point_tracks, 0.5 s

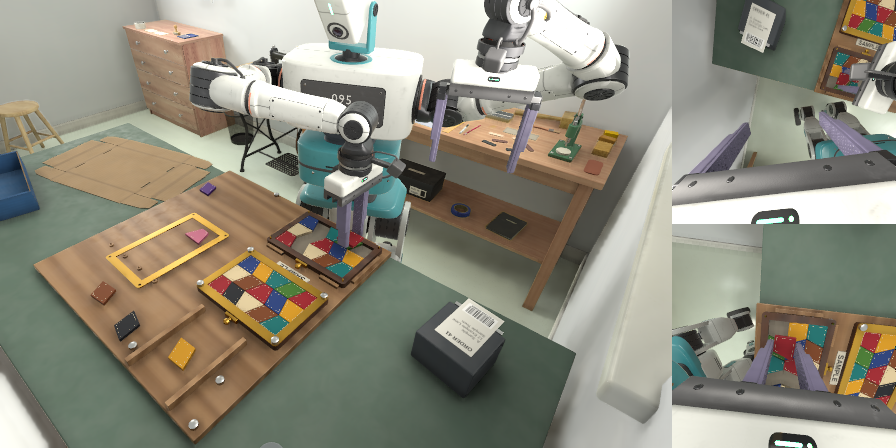R 32 24 852, -3 79 61, -65 45 -61, 38. L 251 -120 724, -2 79 61, -96 -18 21, 128. Base. Camera 602, 2 -79 -61
0: (352.8, 187.7, 0.778)
1: (357.9, 228.1, 0.869)
2: (341.1, 240.6, 0.834)
10: (487.4, 93.3, 0.651)
11: (430.2, 152.1, 0.739)
12: (512.9, 163.9, 0.709)
base: (0.000, 0.000, 0.000)

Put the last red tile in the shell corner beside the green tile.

0: (364.6, 195.3, 0.787)
1: (368.0, 235.0, 0.877)
2: (353.3, 247.3, 0.842)
10: (487.2, 93.3, 0.651)
11: (430.0, 152.0, 0.739)
12: (512.7, 163.9, 0.709)
